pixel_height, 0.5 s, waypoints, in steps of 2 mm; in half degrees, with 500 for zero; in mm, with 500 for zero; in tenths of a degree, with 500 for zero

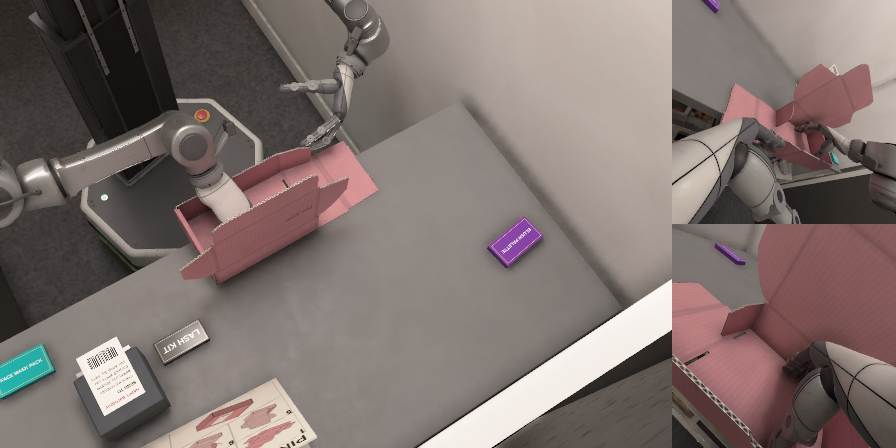R -127 1300 552, -2 100 1, 66 2 -75, 101, tips 9 -7 134, 25 109 135, 7 110 135, -11 110 131. L -21 1244 769, -93 8 -36, -36 -37 85, 104, tips 9 10 133, 25 -112 135, 7 -113 136, -12 -113 131. Base. Camera 2170, 5 92 39, 100 -5 0

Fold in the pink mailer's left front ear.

R239225431503500502502t500500500i500500500m499506500r500500500 L299140464504503499500t500500500i501497499m500500500r500500500 B500500500
